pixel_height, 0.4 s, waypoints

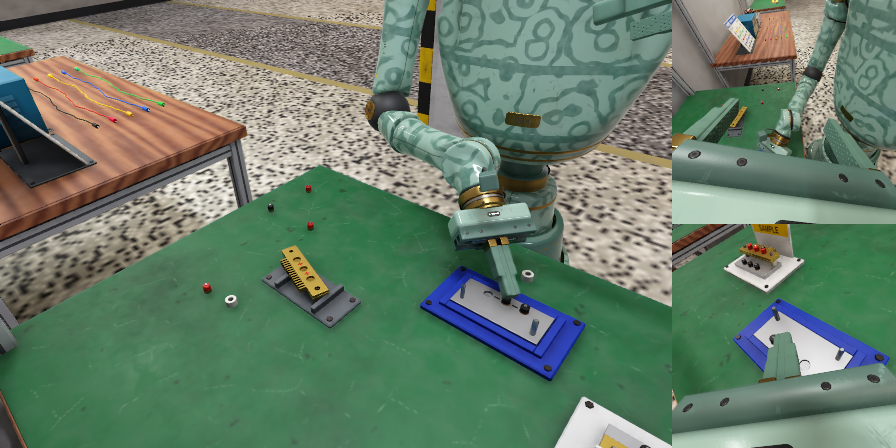R 217 446 451, 11 51 -85, -99 0 -12, 0. L 310 115 517, -68 40 62, 73 30 61, 110. Camera 489, -4 58 82, 100 6 0

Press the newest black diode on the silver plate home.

R493276053505501502533 L625019375
